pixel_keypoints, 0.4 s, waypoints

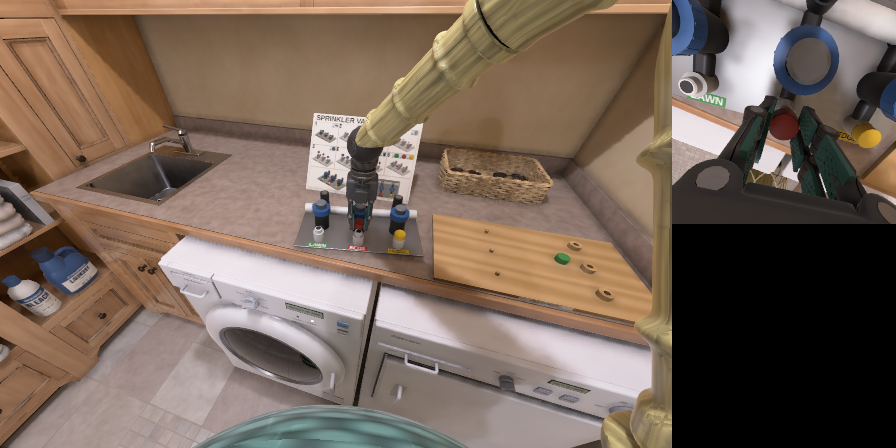R 69 -10 726, 0 77 64, 99 7 -9, 28. Base. Camera 558, 0 -76 -65

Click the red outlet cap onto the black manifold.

R525444506519495504525496507 B500500500
